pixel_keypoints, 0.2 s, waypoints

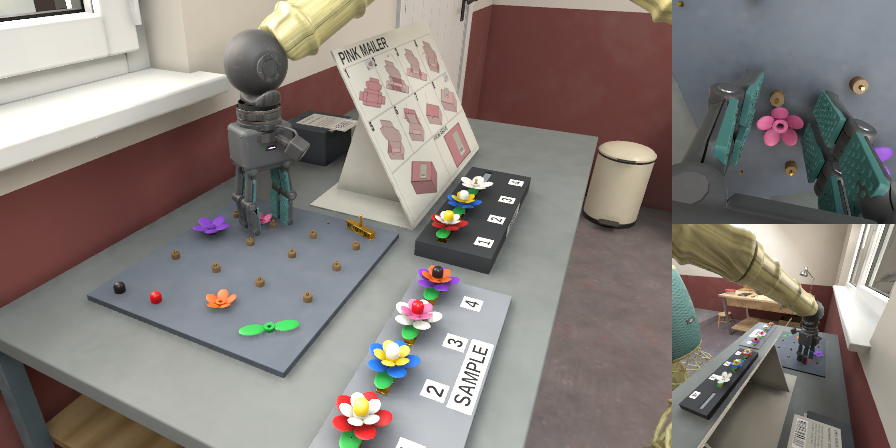R -110 -15 812, -1 88 47, -80 28 -53, 44. Base. Camera 404, 1 -88 -48

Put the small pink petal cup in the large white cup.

R424377501447478501411494501 B500500500
